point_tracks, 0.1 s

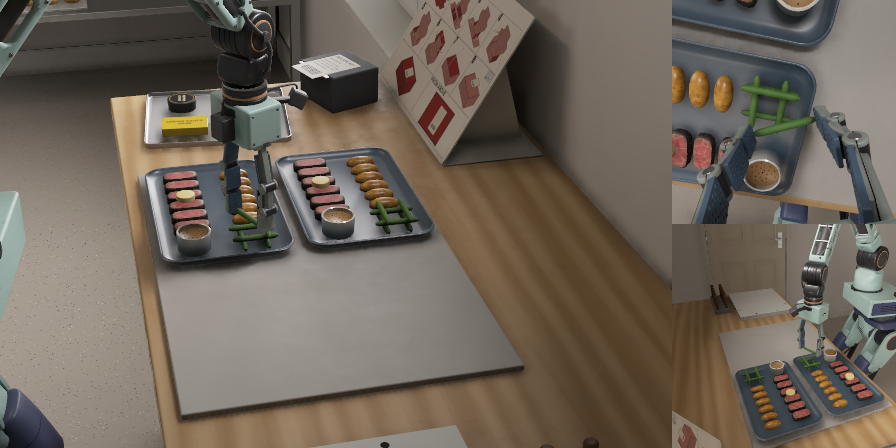R -130 -22 1676, -1 87 50, 64 39 -66, 69. Base. Camera 894, 0 -87 -50
0: (245.6, 135.5, 1.616)
1: (231.2, 197.1, 1.705)
2: (266.0, 219.5, 1.646)
base: (0.000, 0.000, 0.000)

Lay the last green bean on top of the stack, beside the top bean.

0: (242.4, 133.5, 1.622)
1: (232.4, 194.0, 1.714)
2: (258.7, 218.5, 1.649)
